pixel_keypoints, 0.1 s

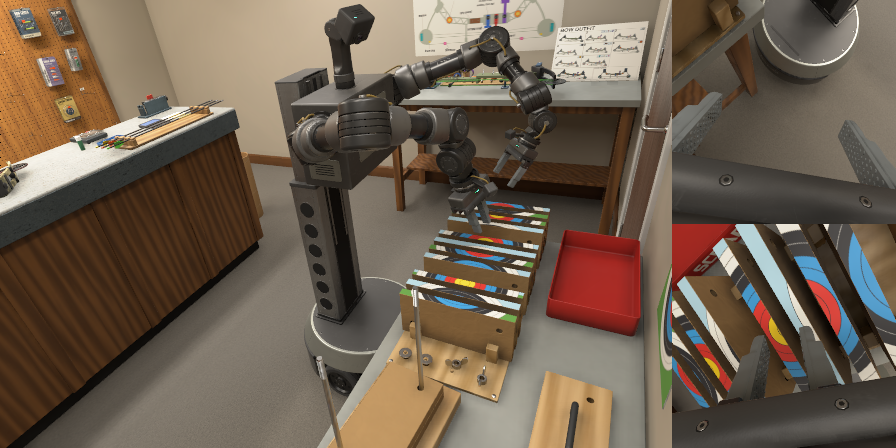R 375 -1 1082, 45 77 46, -69 62 -36, 30. L 574 -162 1431, -40 81 43, -6 -50 87, 110. Base. Camera 785, -14 -85 -50

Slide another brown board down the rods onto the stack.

R649425533661475537653491531 L687381500 B500500500
